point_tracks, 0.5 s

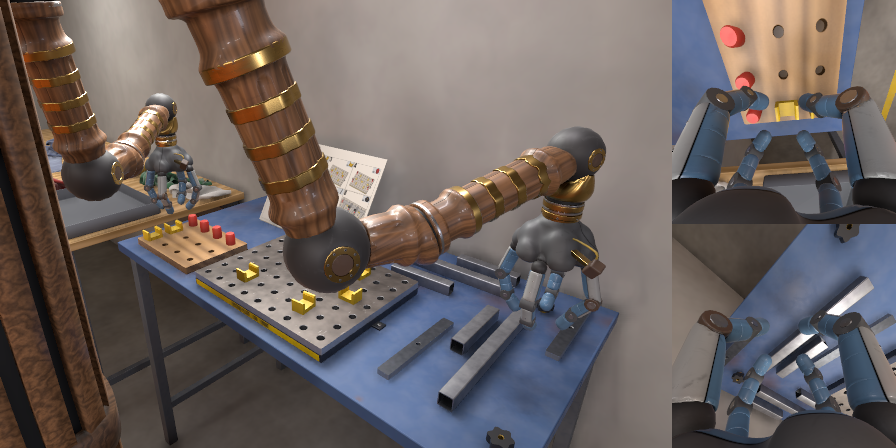R 358 153 790, -1 92 39, -74 -27 61, 59, tips 0 -40 179, 39 0 179, 0 40 179, -40 0 179. L -487 -62 1357, 0 92 39, -7 39 -92, 61, tips 0 40 179, 40 0 179, 0 -40 179, -41 0 179. Base. Camera 1454, 1 -92 -39
0: (551.8, 248.8, 0.743)
1: (561.7, 318.8, 0.766)
2: (515.7, 301.2, 0.815)
3: (0.000, -0.040, 0.179)
4: (0.039, 0.000, 0.179)
5: (0.000, 0.040, 0.179)
6: (-0.040, 0.000, 0.179)
10: (168.7, 164.0, 1.311)
11: (169.1, 207.2, 1.320)
12: (179.6, 198.1, 1.394)
13: (0.000, 0.040, 0.179)
14: (0.040, 0.000, 0.179)
15: (0.000, -0.040, 0.179)
16: (-0.041, 0.000, 0.179)
base: (0.000, 0.000, 0.000)

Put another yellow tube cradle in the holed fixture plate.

0: (551.6, 248.6, 0.743)
1: (561.5, 318.7, 0.766)
2: (515.5, 301.0, 0.815)
4: (0.040, 0.000, 0.179)
10: (164.8, 175.2, 1.341)
11: (166.4, 217.4, 1.352)
12: (174.0, 207.6, 1.426)
13: (0.000, 0.041, 0.179)
14: (0.041, 0.000, 0.179)
15: (0.000, -0.041, 0.179)
